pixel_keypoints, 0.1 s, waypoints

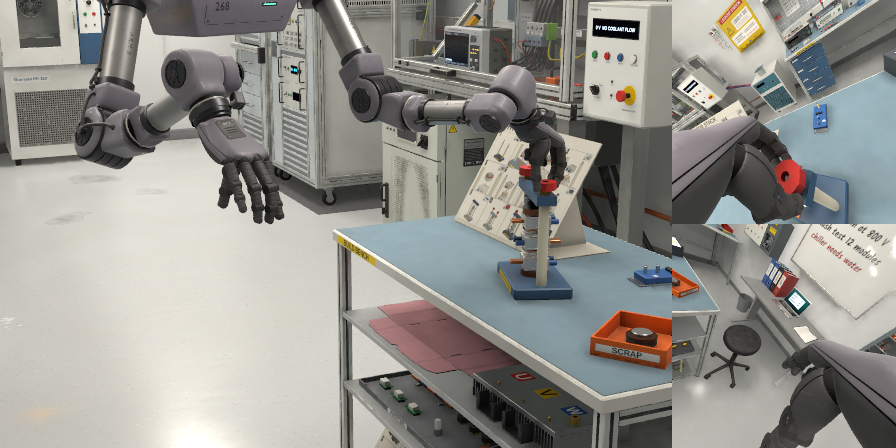R -133 -26 1477, 1 97 25, 71 17 -69, 96, tips 15 -12 123, 26 105 124, 5 106 125, -16 106 122, -40 102 103. L 422 -84 1956, 2 97 25, -72 19 -67, 37, tips 15 -16 124, 22 -69 126, 5 -68 126, -11 -40 66, -27 -38 59. Base. Camera 657, -1 -97 -25

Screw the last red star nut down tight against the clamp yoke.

R409356500 L710348500702439503713434497t501478496i499509498m500508497r500500498l500500498 B500500500
